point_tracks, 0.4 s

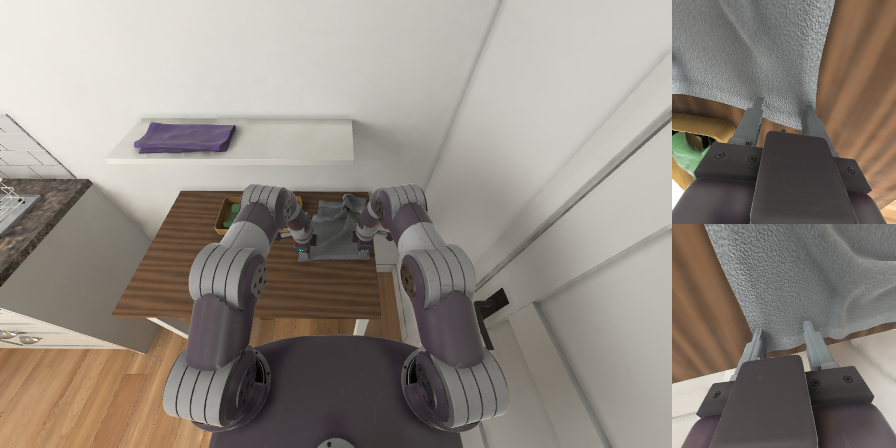R 104 94 973, 0 49 87, 0 -87 49, 53. L -112 100 967, 3 48 88, -13 87 -47, 54. Base. Head 0 52. Camera 846, 0 -61 -79
0: (364.5, 232.8, 0.868)
1: (361.7, 255.2, 0.955)
2: (360.8, 238.3, 0.990)
10: (302.2, 235.1, 0.862)
11: (304.8, 257.1, 0.950)
12: (308.3, 239.8, 0.985)
base: (0.000, 0.000, 0.000)
head: (0.001, 0.908)

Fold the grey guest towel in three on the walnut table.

0: (364.4, 230.9, 0.877)
1: (361.8, 255.1, 0.956)
2: (360.7, 238.9, 0.997)
10: (303.4, 231.0, 0.875)
11: (305.0, 255.1, 0.955)
12: (309.0, 238.7, 0.995)
